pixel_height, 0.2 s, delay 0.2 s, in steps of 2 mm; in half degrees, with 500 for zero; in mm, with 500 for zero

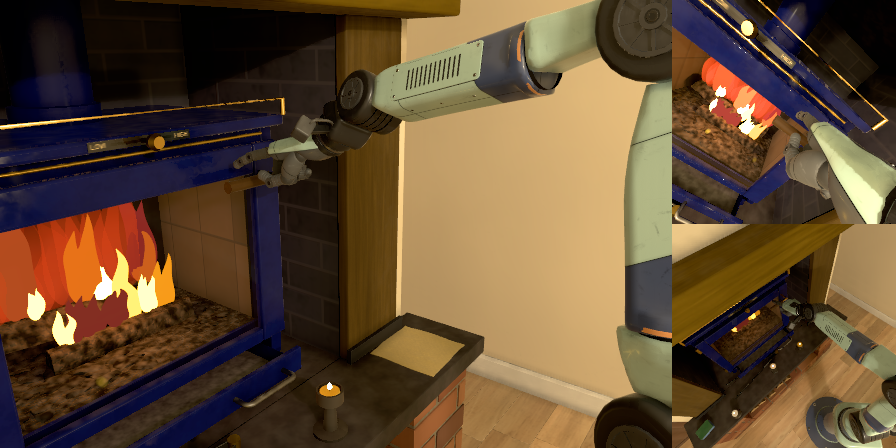R -95 231 871, -24 95 19, -74 -31 60, 0, tips 26 84 87, 27 144 96, 5 40 64, -9 37 58, -18 29 66. Camera 1332, 0 30 95, 100 1 0

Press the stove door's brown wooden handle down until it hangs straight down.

R276205546500500500500t501500500i500500500m500500500r500500500l499503494
